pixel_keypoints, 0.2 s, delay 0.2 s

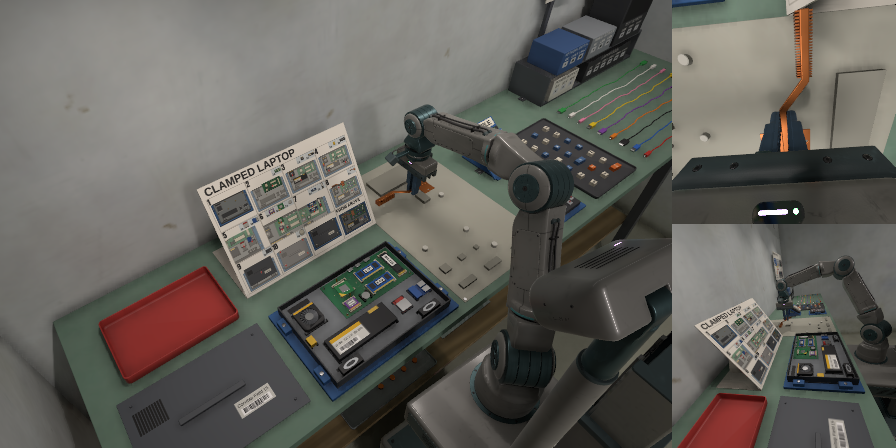R 217 -100 1333, 2 69 72, -60 -57 56, 8. Base. Camera 986, -2 -68 -73

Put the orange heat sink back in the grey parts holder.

R582408531580458531575452527 B500500500
